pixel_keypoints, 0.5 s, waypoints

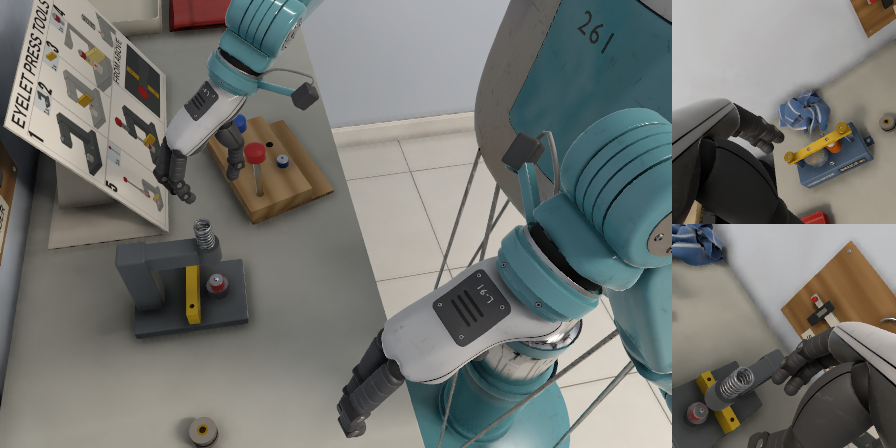R -163 -55 719, -3 61 79, -85 40 -34, 47, tips 15 15 124, 24 78 125, 6 78 125. L 64 122 441, -3 61 79, 90 -33 29, 96, tips 15 12 123, 21 -106 124, 4 -106 125. Base. Camera 761, 3 -61 -79

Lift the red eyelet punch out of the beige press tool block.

R404244666432332647392361644t500500500i500500500m500500500 L608615501639684500515775500 B500500500
